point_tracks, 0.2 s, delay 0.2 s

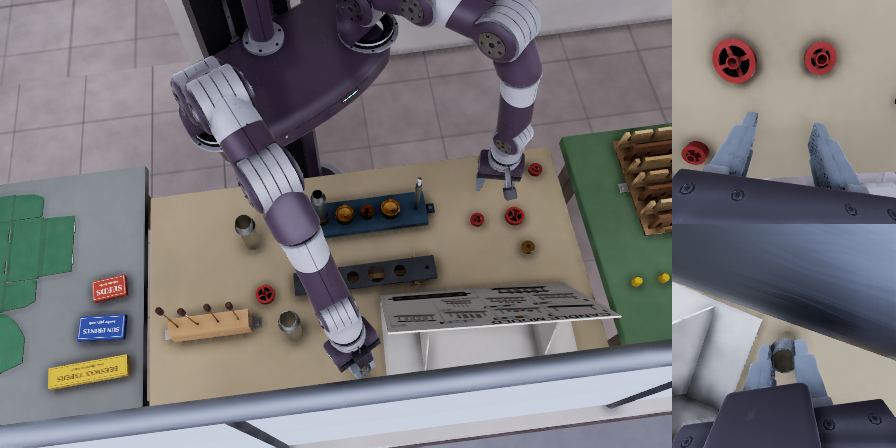R 52 286 1231, 23 61 76, -80 56 -20, 23. L 372 -92 1447, 5 40 92, -99 -11 10, 54. Base. Camera 2162, -5 -40 -91
0: (348.3, 337.0, 1.140)
1: (369.5, 358.1, 1.235)
2: (352.3, 371.1, 1.227)
10: (501.7, 159.3, 1.337)
11: (475.8, 182.8, 1.451)
12: (507.5, 185.8, 1.444)
base: (0.000, 0.000, 0.000)

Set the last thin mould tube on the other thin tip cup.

0: (347.0, 334.5, 1.130)
1: (363.8, 359.4, 1.223)
2: (355.9, 365.5, 1.219)
10: (501.8, 159.5, 1.337)
11: (475.8, 182.9, 1.451)
12: (507.6, 186.0, 1.444)
